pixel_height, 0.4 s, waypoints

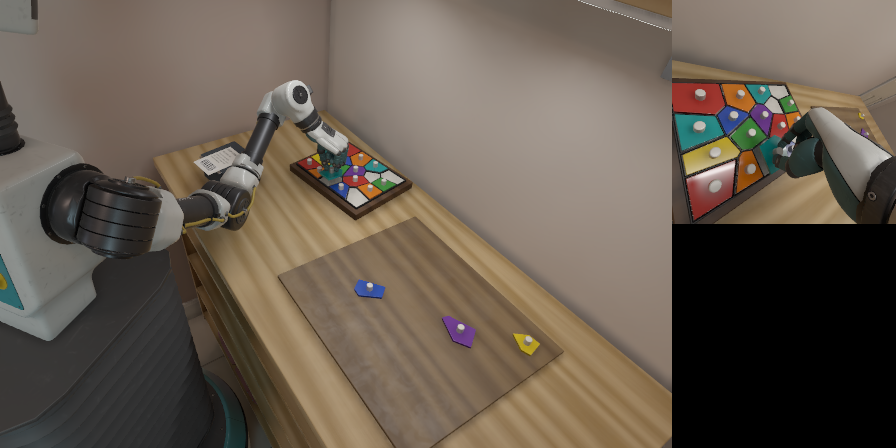R 20 702 985, 0 100 0, 99 0 -14, 3, tips 15 33 125, 16 57 126, 7 44 68, -10 41 61, -21 41 55. Base. Camera 772, 3 68 73, 100 -4 0

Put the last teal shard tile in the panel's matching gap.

R331169059500500500497t501505499i501495498m500500500r500500500l500500500 B500500500
